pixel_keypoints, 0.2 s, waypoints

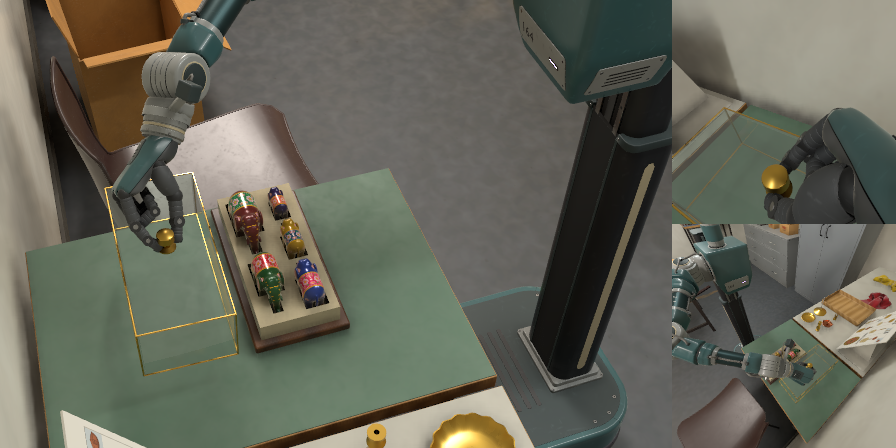R -231 19 1225, 36 92 16, -85 40 -36, 5, tips 15 33 124, 16 61 125, 6 45 63, -10 43 56, -22 42 51. Base. Camera 1079, 0 -67 -74

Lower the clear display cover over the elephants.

R314360493357479492343488493t502514495i502487495m500500500r500500499l500500499 B500500500
